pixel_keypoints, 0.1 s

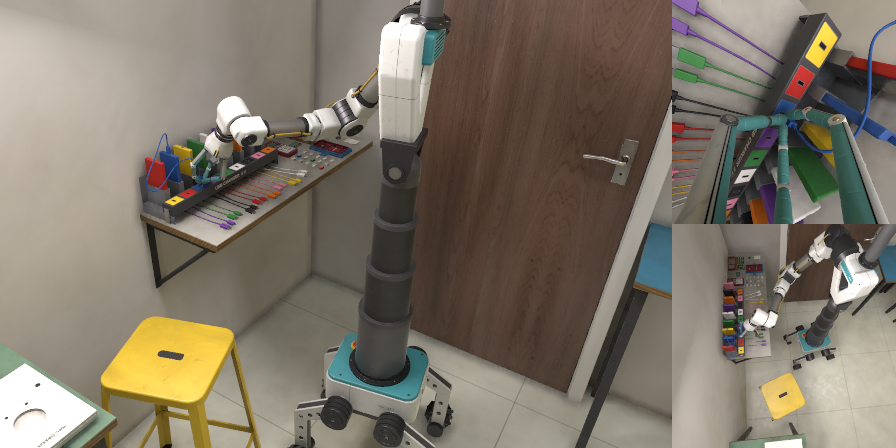R -415 -135 1789, -45 59 67, -71 -69 13, 0, tips 0 -1 195, 8 4 198, -7 2 198. Base. Camera 1737, 4 -85 -52

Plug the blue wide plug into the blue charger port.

R379400504373447502361429505t500515494i466485482m535486482 B500500500
